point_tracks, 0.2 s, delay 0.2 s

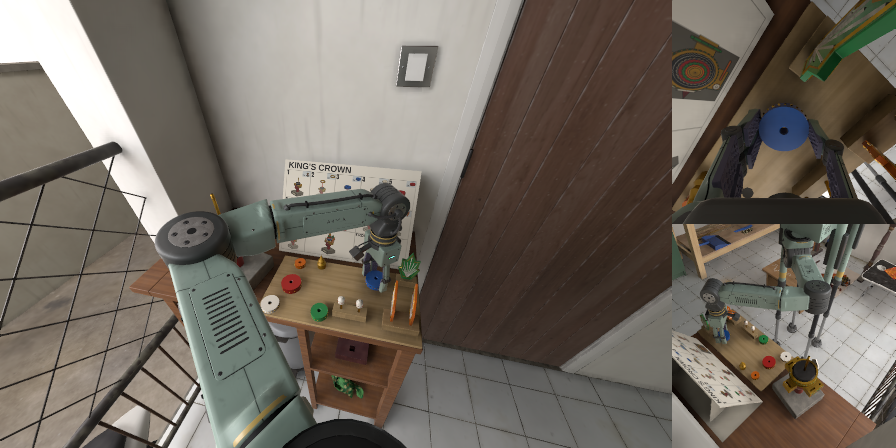R 112 149 659, 0 79 62, 42 56 -71, 55. Camera 567, 0 -79 -61
0: (380.5, 245.0, 0.585)
1: (368.3, 267.0, 0.686)
2: (383.1, 286.6, 0.633)

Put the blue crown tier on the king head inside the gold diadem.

0: (367.2, 219.7, 0.543)
1: (357.2, 248.3, 0.641)
2: (370.0, 264.9, 0.594)
